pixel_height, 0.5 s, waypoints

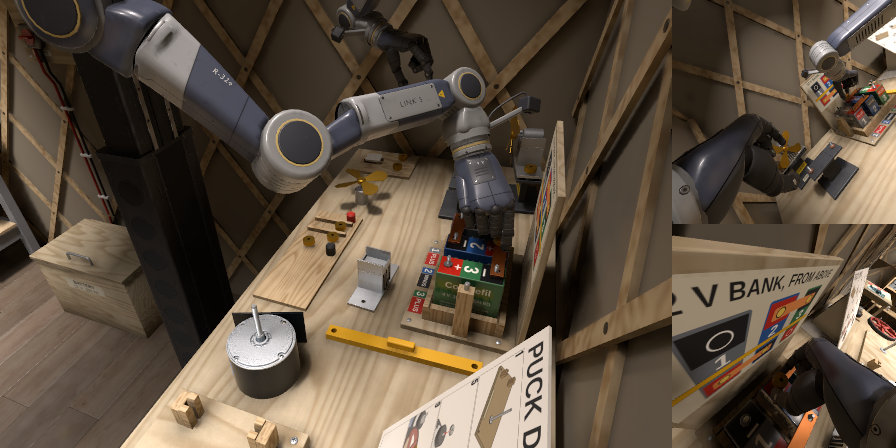R 245 438 577, 25 97 -1, -1 -1 -100, 14, tips 16 28 124, 15 68 126, 7 45 62, -11 43 56, -22 42 51. L 166 313 980, 36 85 -37, -59 52 61, 31, tips 15 -15 125, 15 -78 125, 6 -43 74, -10 -41 66, -22 -39 59. Base. Camera 574, -3 57 82, 100 5 0

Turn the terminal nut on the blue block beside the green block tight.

R501235135478387523501t499498500i500500499m500498508r500497508l500498504 L417083260500500500499t500501500i500500500m500499499r500500499l500500499 B500500500
